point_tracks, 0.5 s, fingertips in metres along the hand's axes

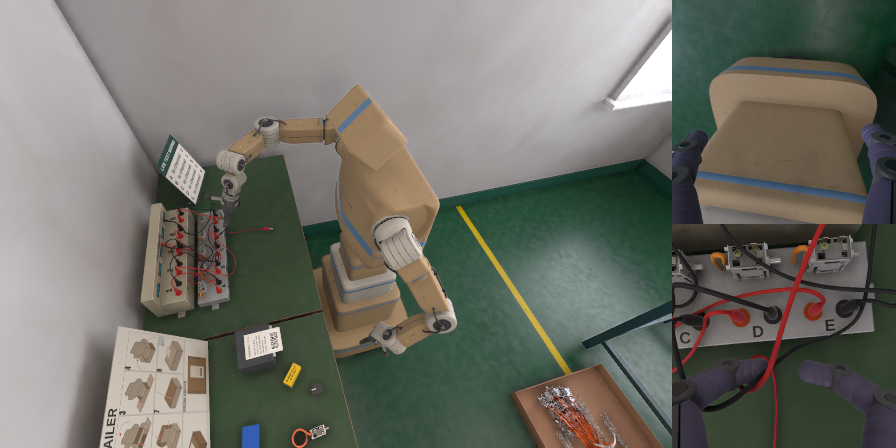R -452 -16 1271, -38 60 70, -14 -79 60, 21, tips 0 -19 130, 0 19 131. L 181 495 1374, 4 38 93, -94 34 -10, 126, tips 0 75 146, 0 -74 147. Base. Camera 1890, 2 -61 -80
0: (228.5, 199.8, 1.187)
1: (224.0, 223.0, 1.259)
2: (224.8, 215.1, 1.284)
3 thumb: (0.000, -0.019, 0.130)
4 index: (0.000, 0.019, 0.131)
10: (378.3, 333.8, 1.263)
11: (360.6, 341.3, 1.367)
12: (391.1, 329.0, 1.381)
13 thumb: (0.000, 0.075, 0.146)
14 index: (0.000, -0.074, 0.147)
base: (0.000, 0.000, 0.000)

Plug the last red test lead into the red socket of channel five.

0: (245.6, 200.8, 1.187)
1: (250.8, 224.1, 1.270)
2: (251.3, 216.1, 1.295)
3 thumb: (0.000, -0.020, 0.131)
10: (378.4, 333.9, 1.262)
11: (360.6, 341.4, 1.366)
12: (391.2, 329.1, 1.380)
